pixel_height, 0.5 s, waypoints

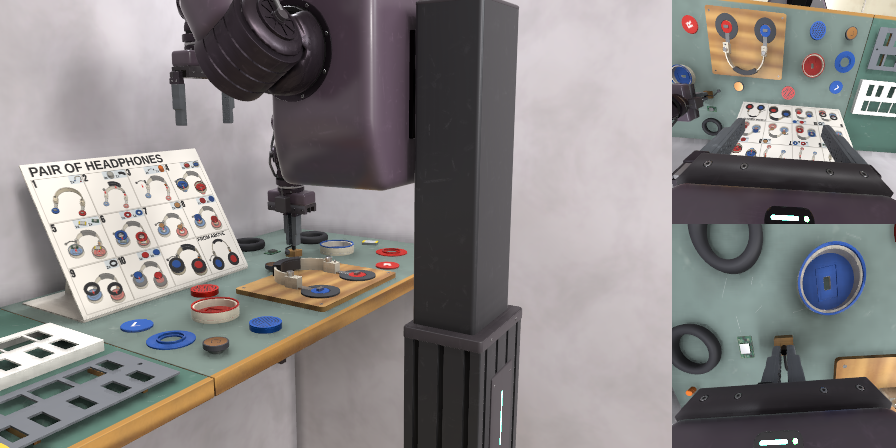R -107 334 1491, 1 100 6, 84 2 -55, 8. L -246 34 1209, 0 100 0, -56 0 -83, 110. Base. Camera 375, 0 20 98, 100 1 0

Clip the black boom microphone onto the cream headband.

R292228082500500500492 L205117341 B500500500
